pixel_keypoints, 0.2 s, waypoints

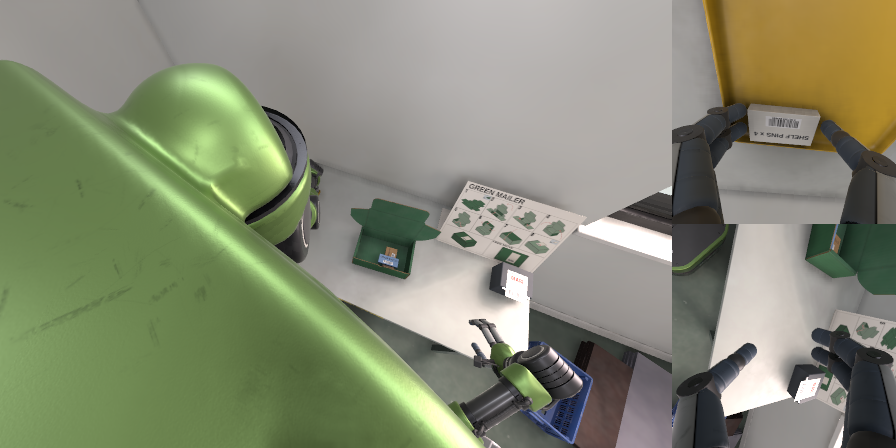R 436 346 696, -3 -13 99, -4 -99 -13, 60, tips 0 -39 145, 12 38 147, -12 38 146. L -153 -172 1167, 6 34 94, -93 -33 18, 82, tips 0 50 145, 12 -49 146, -12 -49 146. Base. Head 52 62. Camera 974, 0 -47 -88

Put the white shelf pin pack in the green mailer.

R668707500638680499639648501t500500500i500500500m500500500 L466432501463446499478454502t500494500i500505500m500505500 B500500500
